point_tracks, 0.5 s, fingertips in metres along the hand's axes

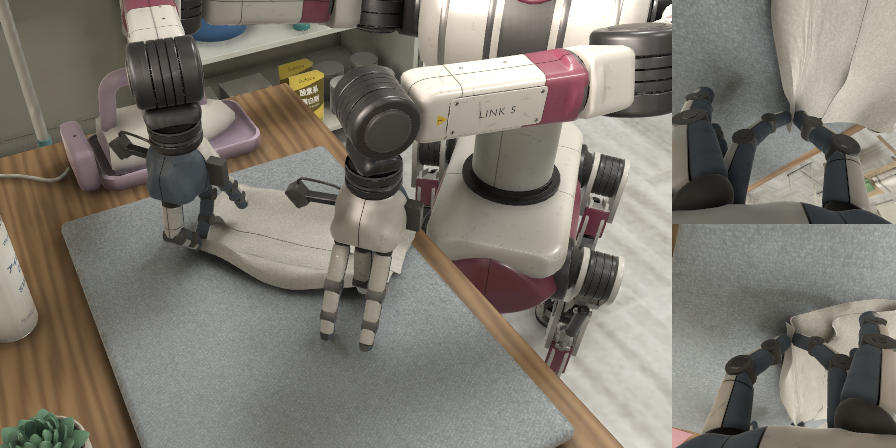R -177 19 962, 1 76 65, 36 -61 71, 0, tips 0 -1 143, 23 87 141, 0 17 145, -23 87 141. L 41 69 898, 1 76 65, 35 -61 71, 0, tips 0 19 144, 23 -83 143, 0 2 144, -23 -85 142. Camera 686, -1 -76 -65
0: (179.4, 159.4, 0.884)
1: (189.1, 242.9, 0.955)
2: (197.0, 232.9, 0.969)
3 thumb: (0.000, -0.001, 0.143)
4 index: (0.023, 0.087, 0.141)
5 middle: (0.000, 0.017, 0.145)
6 ring: (-0.023, 0.087, 0.141)
10: (372.0, 202.2, 0.820)
11: (372.8, 276.9, 0.905)
12: (367.3, 288.3, 0.891)
13 thumb: (0.000, 0.019, 0.144)
14 index: (0.023, -0.083, 0.143)
15 middle: (0.000, 0.002, 0.144)
16 ring: (-0.023, -0.085, 0.142)

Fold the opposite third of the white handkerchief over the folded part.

0: (172.3, 166.4, 0.872)
1: (182.6, 250.5, 0.943)
2: (190.6, 240.2, 0.957)
3 thumb: (0.000, 0.010, 0.138)
4 index: (0.023, 0.082, 0.143)
5 middle: (0.000, -0.002, 0.137)
6 ring: (-0.023, 0.080, 0.145)
10: (372.6, 207.7, 0.811)
11: (368.9, 286.1, 0.893)
12: (363.3, 297.1, 0.878)
13 thumb: (0.000, 0.005, 0.139)
14 index: (0.023, -0.078, 0.145)
15 middle: (0.000, 0.019, 0.134)
16 ring: (-0.023, -0.089, 0.140)
